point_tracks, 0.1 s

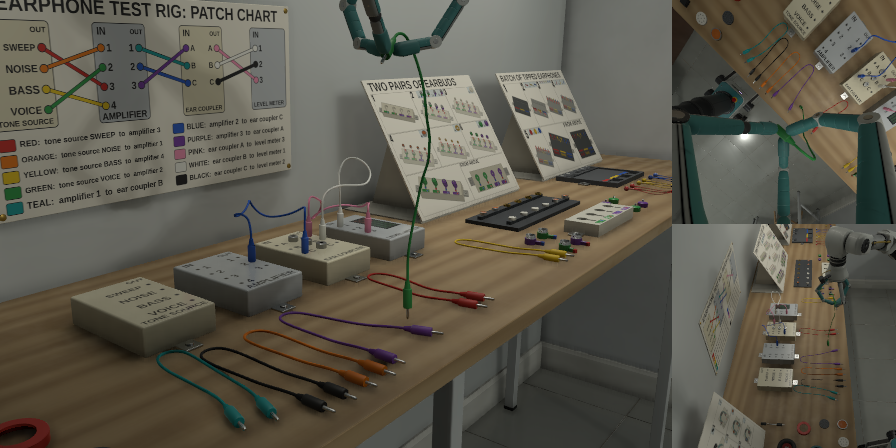R 55 -154 707, -2 99 15, 41 -13 90, 11, tips 0 -16 165, 9 5 165, -8 4 166. Base. Camera 318, 0 -97 -25
0: (391.6, -44.3, 0.689)
1: (382.6, 74.9, 0.693)
2: (392.4, 76.8, 0.721)
3: (0.000, -0.016, 0.165)
4: (0.009, 0.005, 0.165)
5: (-0.008, 0.004, 0.166)
base: (0.000, 0.000, 0.000)

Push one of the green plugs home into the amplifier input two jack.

0: (390.6, -65.0, 0.681)
1: (381.5, 56.4, 0.691)
2: (389.7, 58.1, 0.709)
3: (0.000, -0.007, 0.161)
4: (-0.002, -0.001, 0.160)
5: (0.004, -0.001, 0.159)
